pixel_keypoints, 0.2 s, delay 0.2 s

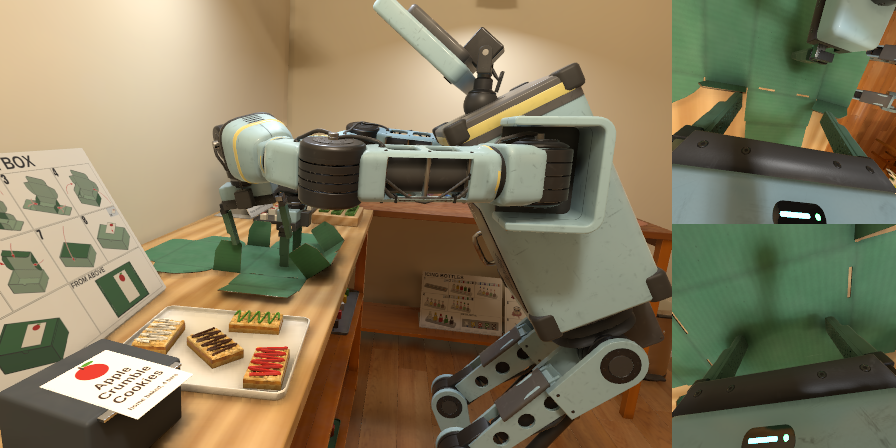R -112 76 1078, -6 97 22, 15 -21 97, 109. L -159 24 931, 19 92 35, 97 -12 -19, 110. Base. Camera 326, 5 -98 -22

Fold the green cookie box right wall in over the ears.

R456479501447562498460538505 L433442494476516494418527494 B500500500
